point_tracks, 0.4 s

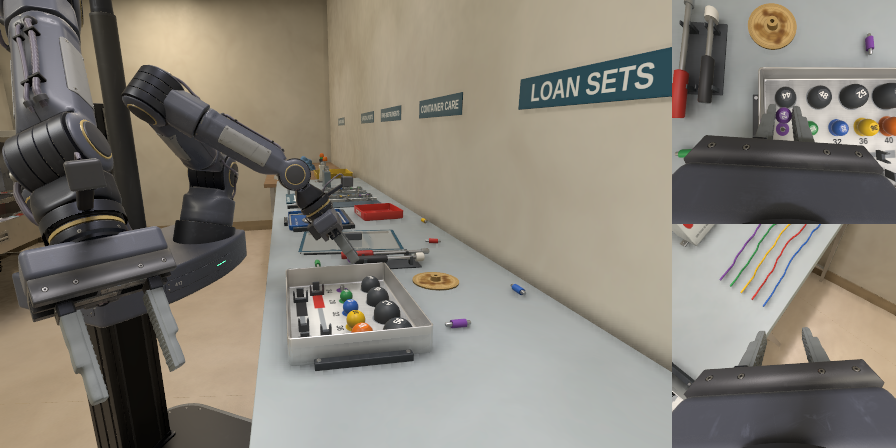R -169 124 331, 46 86 -24, -71 19 -68, 51. L 37 70 887, 57 79 21, 4 23 -97, 22. Base. Camera 366, -3 -97 -24
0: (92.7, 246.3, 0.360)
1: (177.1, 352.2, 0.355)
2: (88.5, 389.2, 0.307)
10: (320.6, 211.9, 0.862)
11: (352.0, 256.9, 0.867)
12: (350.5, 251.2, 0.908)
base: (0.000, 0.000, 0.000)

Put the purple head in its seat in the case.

0: (93.8, 246.3, 0.361)
1: (178.0, 352.0, 0.356)
2: (89.7, 389.0, 0.308)
10: (310.6, 232.1, 0.868)
11: (341.3, 275.0, 0.884)
12: (340.8, 271.8, 0.904)
